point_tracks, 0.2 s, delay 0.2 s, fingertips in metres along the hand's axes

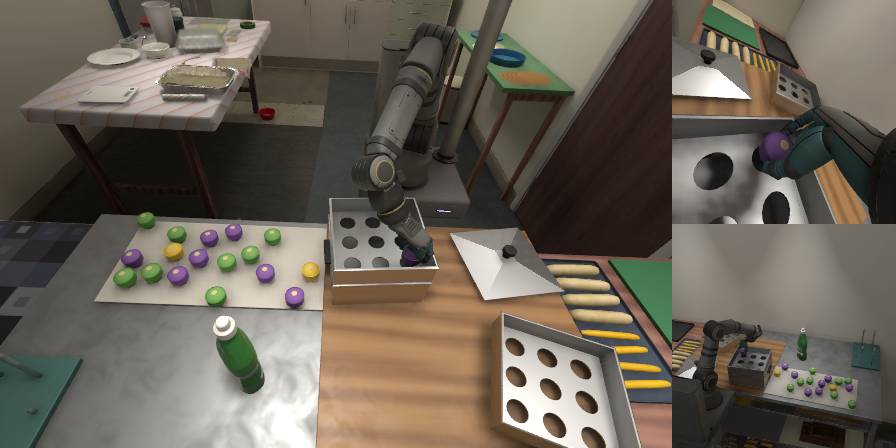R 168 63 675, 7 59 81, 73 52 -45, 26, tips 13 14 105, 13 68 105, 5 38 54. Base. Camera 1554, 4 -68 -73
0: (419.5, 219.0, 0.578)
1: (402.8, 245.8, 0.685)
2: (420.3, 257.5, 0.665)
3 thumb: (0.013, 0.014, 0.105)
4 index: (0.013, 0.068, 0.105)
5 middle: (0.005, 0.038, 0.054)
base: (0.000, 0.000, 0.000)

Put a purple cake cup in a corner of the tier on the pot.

0: (415.8, 226.9, 0.598)
1: (402.8, 253.6, 0.702)
2: (414.2, 261.3, 0.688)
3 thumb: (0.013, 0.021, 0.104)
4 index: (0.013, 0.061, 0.105)
